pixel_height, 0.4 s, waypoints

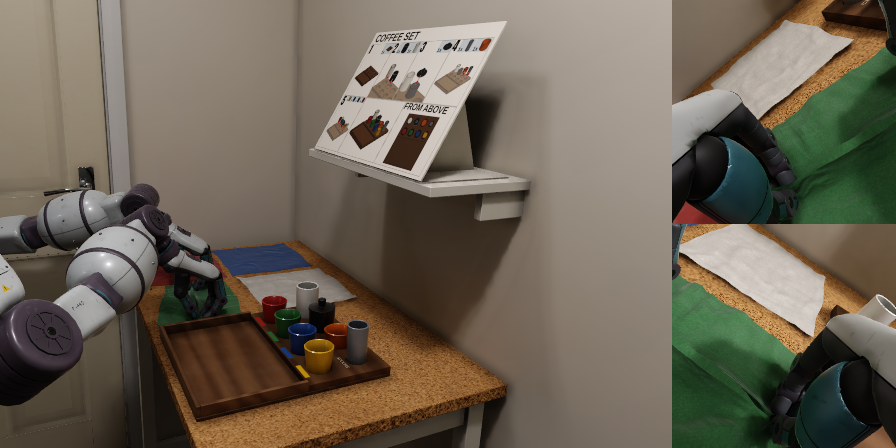R -299 552 1223, 1 100 1, 92 -2 40, 0, tips 22 49 150, 29 67 152, 6 70 153. L -363 552 1404, 2 100 0, -97 2 -25, 0, tips 23 -51 150, 29 -70 153, 6 -72 153. Base. Camera 570, 1 26 97, 100 -4 0

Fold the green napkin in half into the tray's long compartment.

R199313017499500500500t503520493i499484495m500491497 L191284015500500500500t502480492i500516494m500507498 B500500500
